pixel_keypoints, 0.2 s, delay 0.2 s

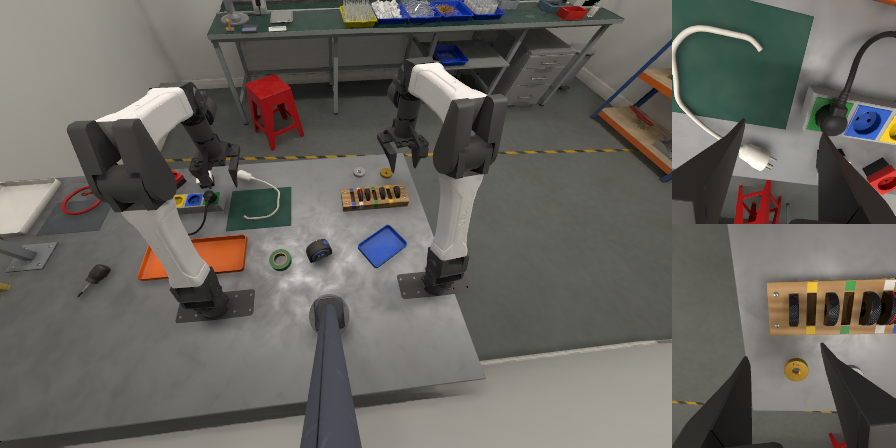R 213 -178 699, 4 60 80, -96 24 -13, 71. L -348 -121 689, -2 51 86, -99 7 -7, 75. Camera 630, 0 -51 -86

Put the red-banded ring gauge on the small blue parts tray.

R561368505568411509545429495
